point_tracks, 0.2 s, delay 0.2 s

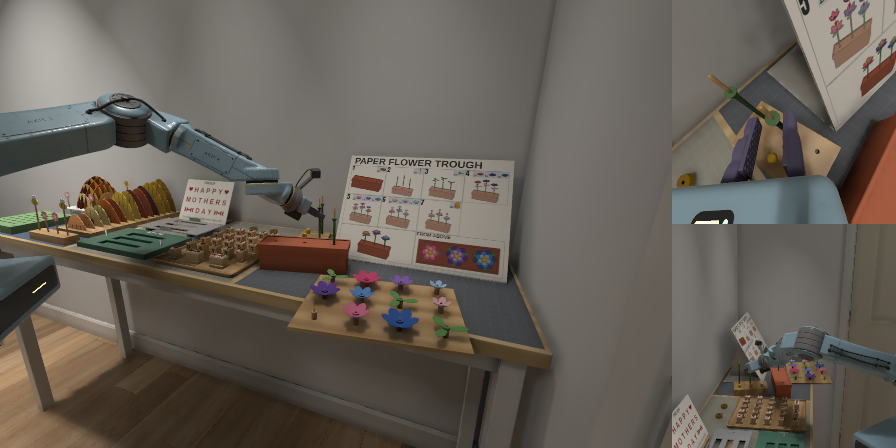R -46 -24 858, 70 41 59, 55 22 -80, 26. Camera 1084, 2 -97 -26
0: (284.8, 194.6, 0.787)
1: (314.5, 212.8, 0.876)
2: (322.8, 216.0, 0.839)

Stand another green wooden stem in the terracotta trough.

0: (285.0, 194.2, 0.790)
1: (314.6, 212.4, 0.879)
2: (322.9, 215.6, 0.842)
